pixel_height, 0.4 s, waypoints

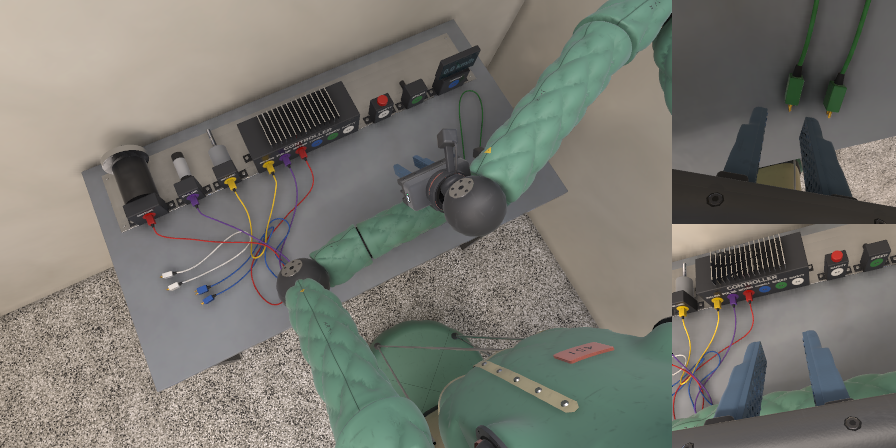R 142 735 320, -30 73 62, 90 0 44, 31. L 373 1077 365, 1 100 0, 100 -1 -6, 28. Base. Camera 1141, 1 96 27, 100 -1 0

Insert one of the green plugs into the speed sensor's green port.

R407166406500500500500 L474201065500500500500 B500500500
